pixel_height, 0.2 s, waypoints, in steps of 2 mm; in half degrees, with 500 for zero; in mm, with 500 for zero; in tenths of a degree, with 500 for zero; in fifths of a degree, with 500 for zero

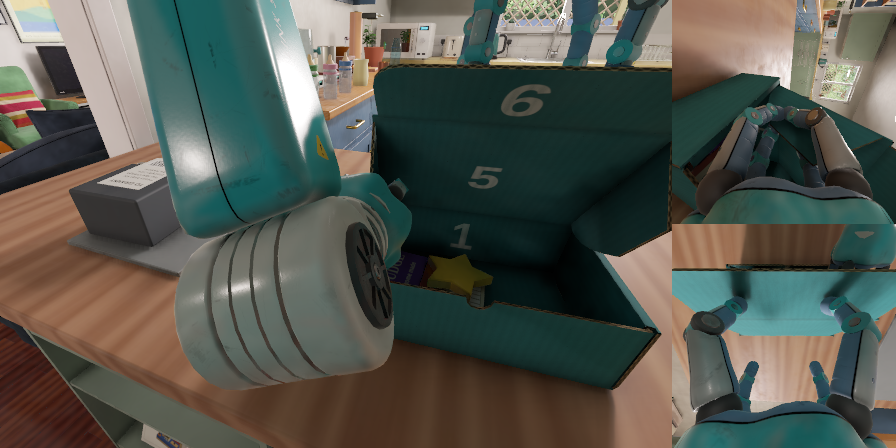R 153 28 272, -3 99 -13, -48 10 87, 100, tips 0 -57 123, 56 0 123, 0 57 123, -56 0 123. L 41 156 291, 27 30 92, -64 -65 40, 2, tips 0 7 123, 7 0 122, 0 -8 124, -7 0 122. Base. Head 20 31. Camera 1105, 0 52 85, 100 0 0

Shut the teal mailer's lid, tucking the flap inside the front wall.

R519116524493500502502t500500500i501500500m500500500r500500500 L372205474499500499498t500480487i463497459m500530477r537498453 B500500500
